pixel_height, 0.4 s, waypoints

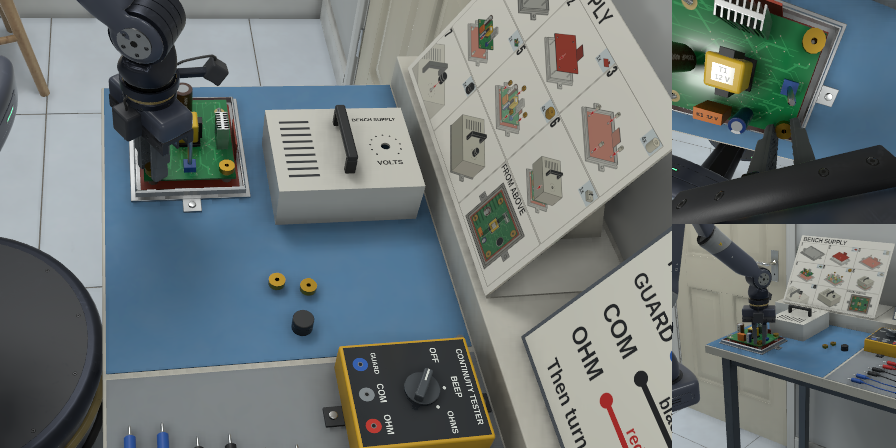R -129 848 828, 0 100 1, 69 1 -73, 18. Base. Camera 886, 10 74 66, 99 -13 0

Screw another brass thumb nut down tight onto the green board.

R152164037500587501515 B500500500
